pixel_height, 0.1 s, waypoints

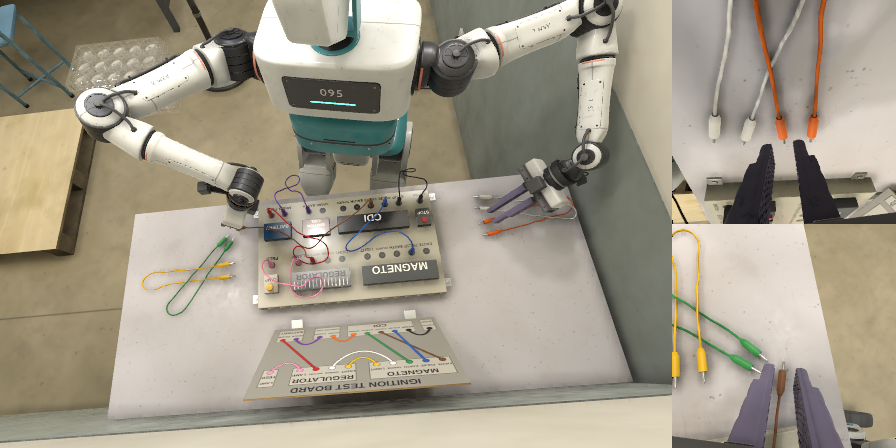R -366 924 389, -45 89 9, 20 0 98, 21. L 353 970 392, -58 79 -19, 31 0 -95, 21. Base. Camera 1017, -8 93 36, 100 9 0

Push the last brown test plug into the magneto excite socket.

R235222054500500501500 L495214047 B500500500
